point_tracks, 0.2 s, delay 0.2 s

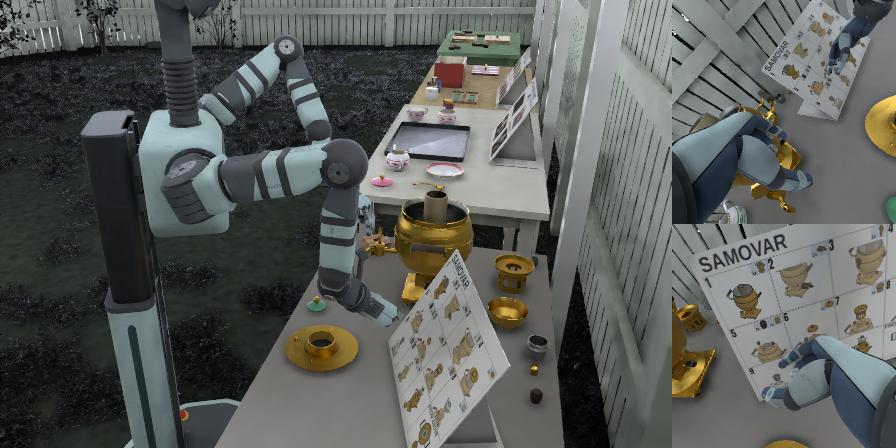R 120 195 1376, 23 18 96, 80 53 -29, 20, tips 12 17 104, 13 62 105, 5 37 62, -8 33 56. L 51 15 1557, -2 96 29, -90 -14 41, 39, tips 12 -4 105, 12 -75 106, 5 -36 62, -8 -34 56. Base. Camera 1611, 0 -90 -44
0: (379.2, 305.8, 1.261)
1: (380.2, 303.4, 1.382)
2: (394.6, 313.4, 1.371)
3: (0.012, 0.017, 0.104)
4: (0.013, 0.062, 0.105)
5: (0.005, 0.037, 0.062)
6: (-0.008, 0.033, 0.056)
10: (356.2, 183.7, 1.521)
11: (344.6, 227.3, 1.569)
12: (365.4, 230.7, 1.545)
13: (0.012, -0.004, 0.105)
14: (0.012, -0.075, 0.106)
15: (0.005, -0.036, 0.062)
16: (-0.008, -0.034, 0.056)
base: (0.000, 0.000, 0.000)

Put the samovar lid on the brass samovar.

0: (379.4, 305.8, 1.262)
1: (380.4, 303.5, 1.382)
2: (394.7, 313.5, 1.371)
10: (345.9, 207.6, 1.509)
11: (333.6, 252.8, 1.543)
12: (355.9, 255.4, 1.522)
13: (0.012, -0.003, 0.105)
14: (0.012, -0.076, 0.105)
16: (-0.008, -0.034, 0.055)
